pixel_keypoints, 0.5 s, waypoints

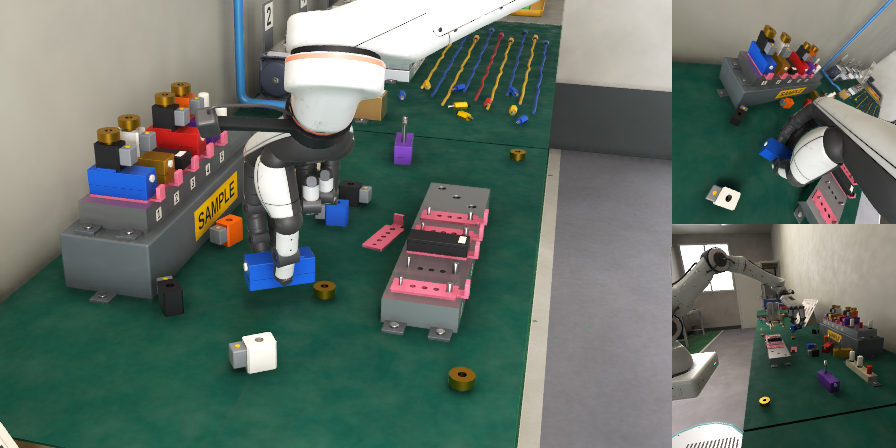R -64 37 980, -1 91 42, -30 -40 87, 23, tips 21 44 176, 34 88 178, 9 88 178, -14 60 80, -31 59 73. Base. Camera 517, 2 -91 -41

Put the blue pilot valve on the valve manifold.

R476381497485538507466527486t504536486i497480493m499482492r500501499l500500500 B500500500
